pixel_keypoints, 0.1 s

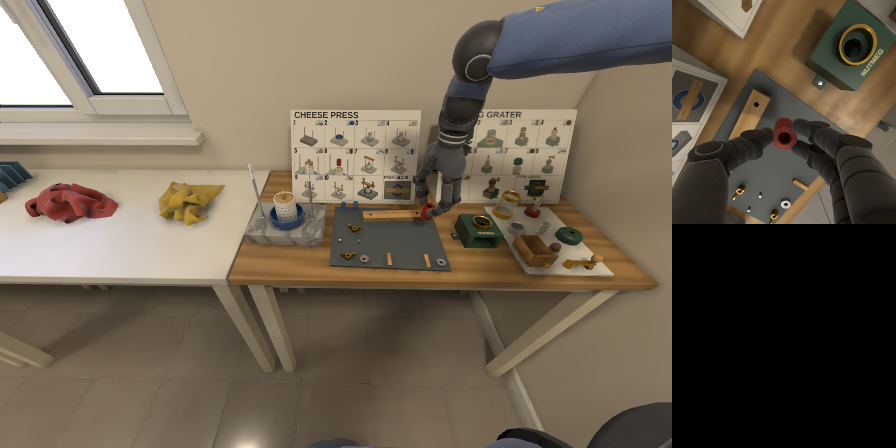R 261 -55 683, 0 73 68, 47 60 -65, 21, tips 0 -24 176, 15 19 178, -15 21 178. Base. Head -6 42. Camera 1350, 0 -74 -68

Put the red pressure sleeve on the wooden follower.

R595387454580446453587454466t500508497i500493498m500493498
